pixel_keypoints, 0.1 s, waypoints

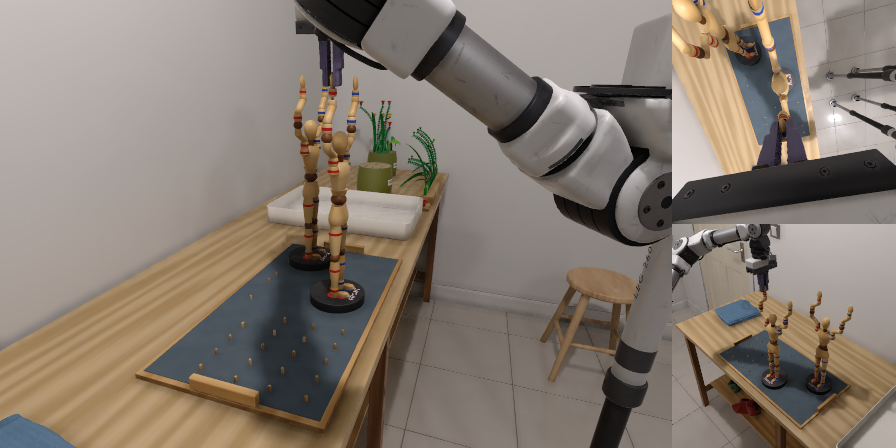R -7 -256 727, 2 91 41, 95 11 -30, 9. Base. Camera 486, 1 -94 -34

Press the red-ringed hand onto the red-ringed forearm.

R494178504490292504500292507 B500500500
